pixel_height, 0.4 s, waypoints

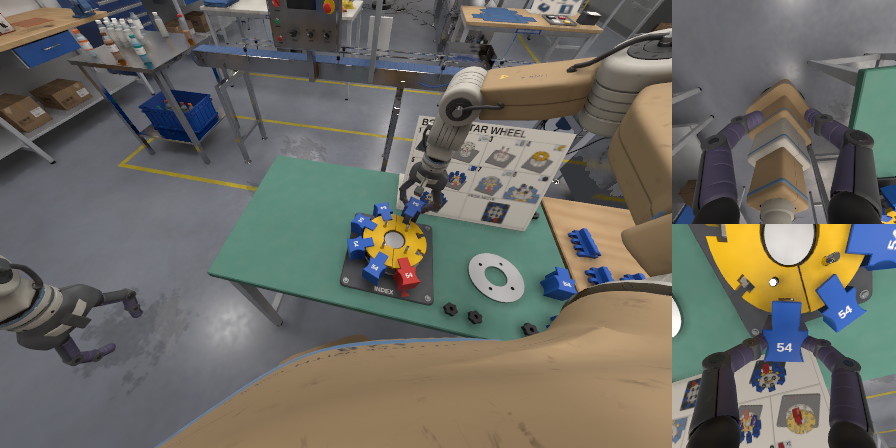R 230 498 419, -1 100 0, -81 0 58, 32, tips 0 -24 145, 0 25 146. L -411 468 84, 0 100 0, 29 0 96, 47, tips 0 32 146, 0 -32 146. Base. Head -17 54. Camera 621, 0 82 58, 100 0 0

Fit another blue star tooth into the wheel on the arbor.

R411212088500500500486t500524490i500463482 L121329153500500500501t500500500 B500500500 E501500
